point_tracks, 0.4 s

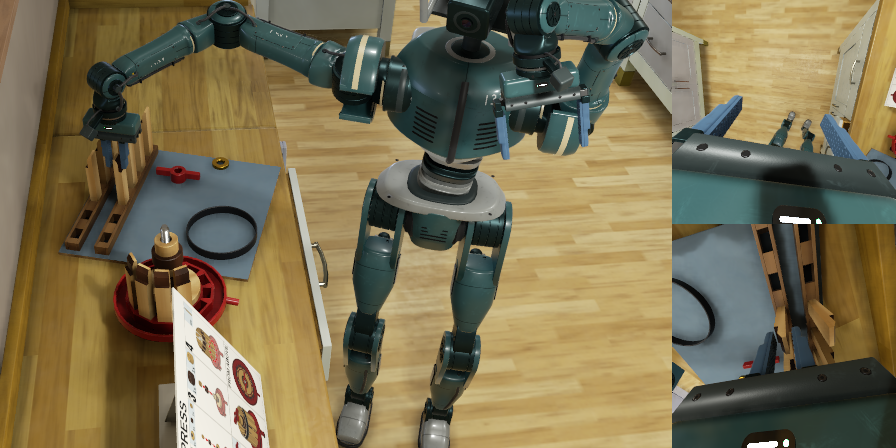R -481 -137 1854, -7 74 67, -99 -13 4, 23. L 324 -125 1317, 19 86 47, -98 16 11, 110. Base. Camera 2239, 7 -74 -67
0: (110.1, 115.3, 1.773)
1: (125.6, 161.7, 1.853)
2: (106.3, 159.1, 1.855)
10: (537.0, 70.1, 1.261)
11: (501.2, 150.0, 1.324)
12: (585.3, 136.0, 1.310)
base: (0.000, 0.000, 0.000)

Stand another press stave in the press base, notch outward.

0: (110.1, 115.3, 1.773)
1: (120.4, 161.0, 1.853)
2: (111.5, 159.8, 1.854)
10: (536.9, 70.3, 1.261)
11: (501.2, 150.1, 1.324)
12: (585.2, 136.1, 1.310)
